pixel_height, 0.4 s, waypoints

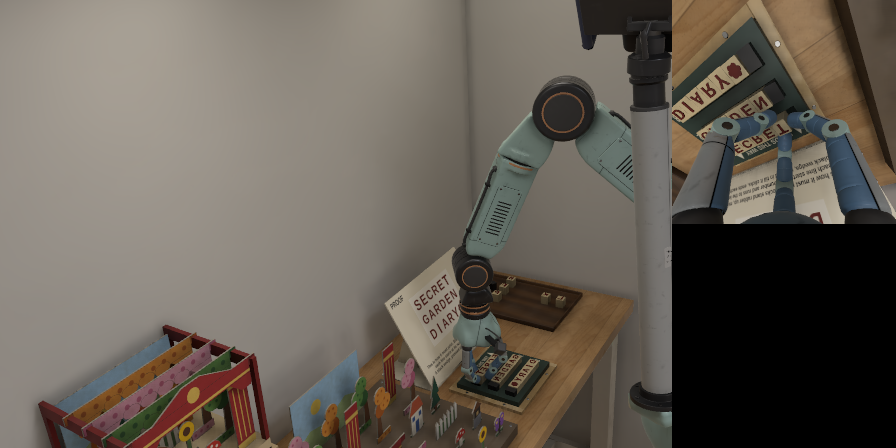R 205 908 1284, 3 100 3, -99 3 16, 17, tips 0 -18 147, 11 7 146, -15 10 147. Base. Camera 943, -4 39 92, 99 10 0

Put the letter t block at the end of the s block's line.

R479373033500500500485t500505498i498498499m505495497
